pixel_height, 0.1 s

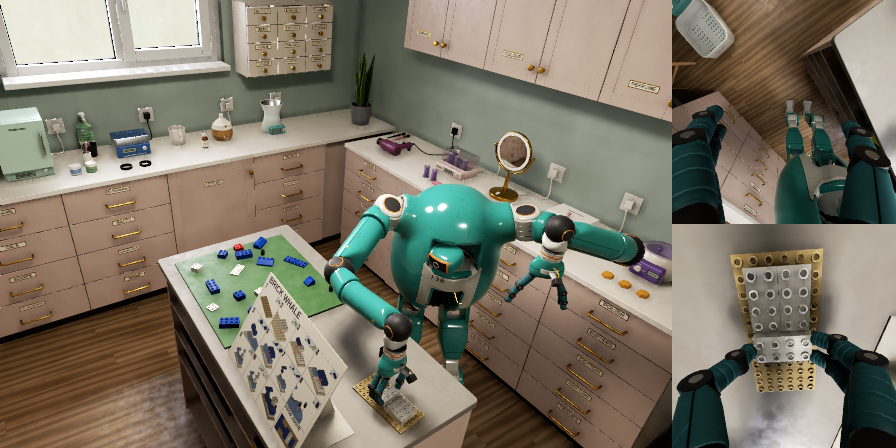R 199 1064 920, 0 100 -1, -78 -1 -63, 57, tips 0 -39 145, 12 36 146, -12 36 146. L 607 840 1068, 0 100 0, -100 0 8, 126, tips 0 75 145, 12 -74 147, -12 -74 147. Base. Camera 1105, 3 50 86, 100 -5 0

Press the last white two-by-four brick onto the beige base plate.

R388392038500500500485t500525494i500478495m500478495 L535299265
